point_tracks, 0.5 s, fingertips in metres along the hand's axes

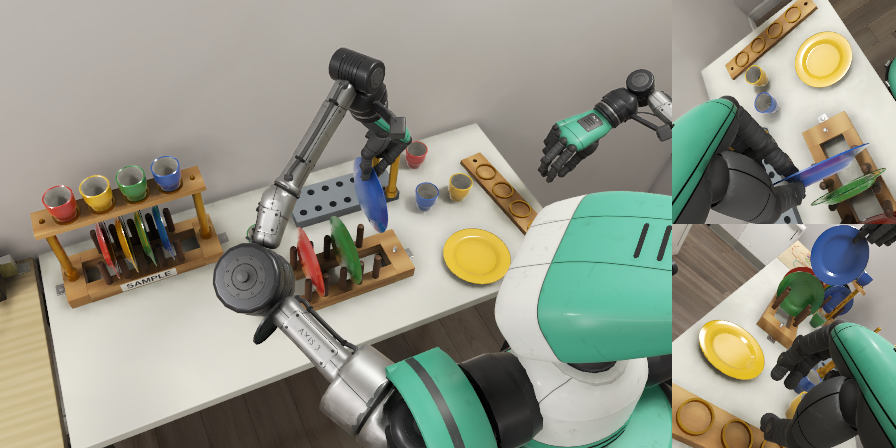R 445 -103 1295, -33 68 65, -82 13 -55, 30, tips 15 24 124, 23 69 126, 6 69 125, -10 40 66, -21 39 59. L 64 -87 1085, -30 70 65, -82 15 -55, 0, tips 16 -31 124, 17 -46 124, 7 -44 65, -10 -42 58, -21 -41 53. Base. Camera 1946, 2 -60 -80
0: (589.7, 125.5, 1.216)
1: (562.6, 170.8, 1.308)
2: (547.1, 173.0, 1.281)
3 thumb: (0.015, 0.024, 0.124)
4 index: (0.023, 0.069, 0.126)
5 middle: (0.006, 0.069, 0.125)
6 ring: (-0.010, 0.040, 0.066)
7 little: (-0.021, 0.039, 0.059)
10: (398.8, 114.3, 1.007)
11: (368.3, 172.2, 1.080)
12: (377.6, 170.9, 1.091)
13 thumb: (0.016, -0.031, 0.124)
14 index: (0.017, -0.046, 0.124)
15 middle: (0.007, -0.044, 0.065)
16 ring: (-0.010, -0.042, 0.058)
17 little: (-0.021, -0.041, 0.053)
base: (0.000, 0.000, 0.000)

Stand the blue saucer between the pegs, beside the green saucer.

0: (589.8, 125.5, 1.216)
1: (562.6, 170.9, 1.308)
2: (547.2, 173.1, 1.281)
4 index: (0.023, 0.069, 0.125)
5 middle: (0.006, 0.069, 0.126)
7 little: (-0.022, 0.039, 0.059)
10: (394.1, 137.9, 1.061)
11: (364.5, 193.0, 1.129)
12: (372.8, 191.3, 1.141)
13 thumb: (0.017, -0.038, 0.123)
14 index: (0.019, -0.041, 0.122)
